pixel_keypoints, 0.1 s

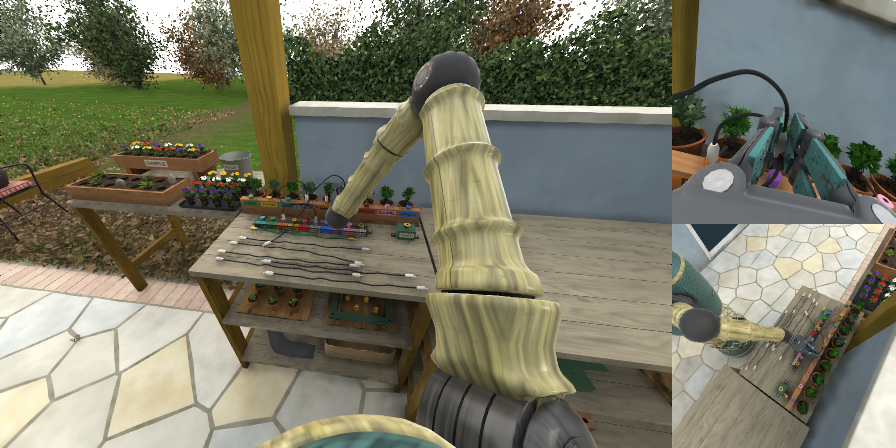R 36 -156 983, 13 -57 81, 99 8 -11, 12. Base. Head -36 35. Camera 615, 0 -82 -57

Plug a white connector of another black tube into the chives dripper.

R504465500505445500510445501 B500500500
